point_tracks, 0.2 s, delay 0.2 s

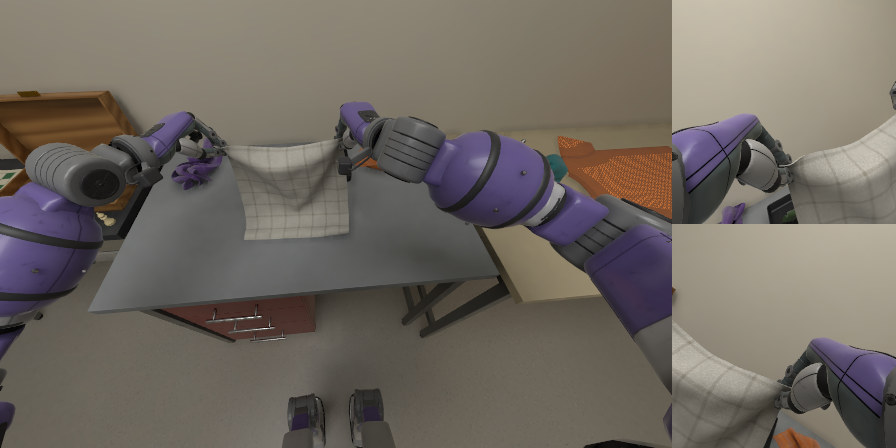R 12 -176 485, -25 10 96, -21 -98 5, 0, tips 15 42 125, 24 48 125, 8 52 126, -10 43 55. L -243 -158 473, 39 5 92, -5 100 -3, 0, tips 16 -43 124, 23 -51 126, 6 -42 123, -10 -44 55. Base. Head -5 55. Camera 1340, 0 -57 -82
0: (360.8, 108.8, 0.370)
1: (341.6, 146.1, 0.485)
2: (339.7, 137.2, 0.486)
3: (0.015, 0.042, 0.125)
4: (0.024, 0.048, 0.125)
5: (0.008, 0.052, 0.126)
6: (-0.010, 0.043, 0.055)
10: (156.1, 121.5, 0.362)
11: (219.5, 152.8, 0.472)
12: (220.2, 143.4, 0.473)
13: (0.016, -0.043, 0.124)
14: (0.023, -0.051, 0.126)
15: (0.006, -0.042, 0.123)
16: (-0.010, -0.044, 0.055)
base: (0.000, 0.000, 0.000)
head: (-0.086, 0.958)

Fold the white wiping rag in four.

0: (360.6, 109.2, 0.372)
1: (341.6, 146.3, 0.487)
2: (339.7, 137.4, 0.488)
3: (0.019, 0.073, 0.110)
4: (0.019, 0.034, 0.118)
5: (0.004, 0.037, 0.117)
6: (-0.010, 0.042, 0.056)
10: (156.7, 121.6, 0.365)
11: (219.7, 152.6, 0.475)
12: (220.4, 143.3, 0.475)
13: (0.018, -0.070, 0.110)
14: (0.019, -0.035, 0.119)
15: (0.005, -0.033, 0.117)
